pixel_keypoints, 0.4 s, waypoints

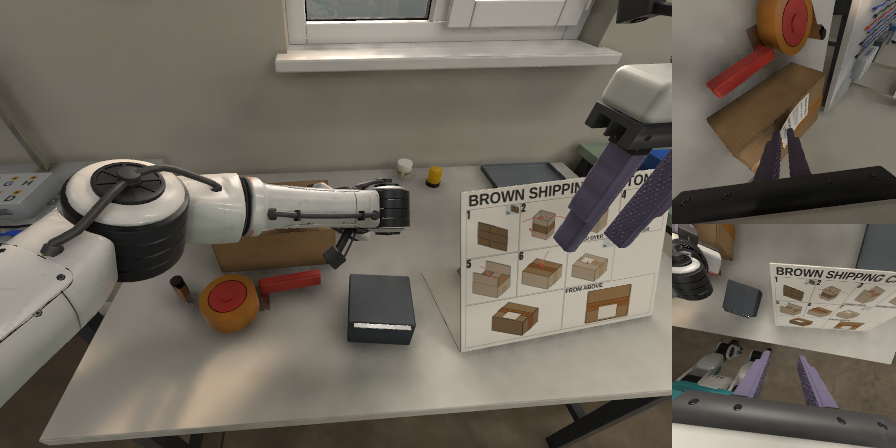R 280 12 335, 0 74 68, 99 -7 7, 50. L -77 -15 648, -58 2 82, -74 -44 -51, 12. Base. Head 0 43. Camera 574, 0 -73 -68

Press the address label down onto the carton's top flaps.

L493455489460476502475484495
